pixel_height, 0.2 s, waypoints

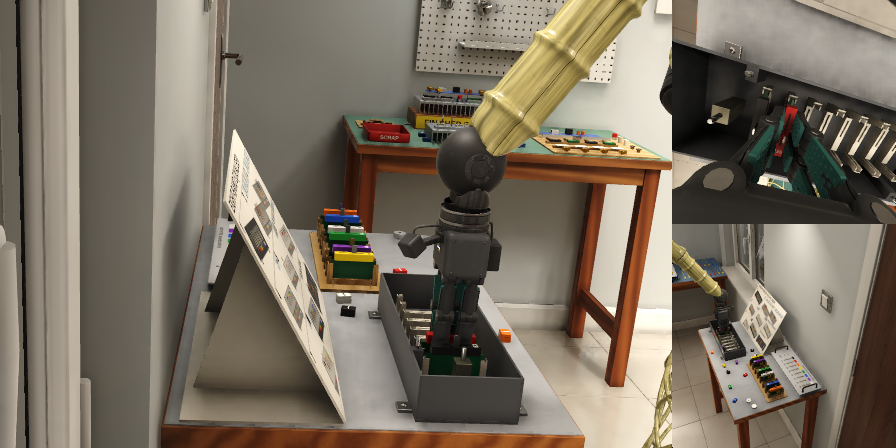R 184 460 1124, 0 100 0, -8 0 100, 11. Camera 517, 2 28 96, 100 -7 0

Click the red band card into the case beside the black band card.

R449342043500500500489
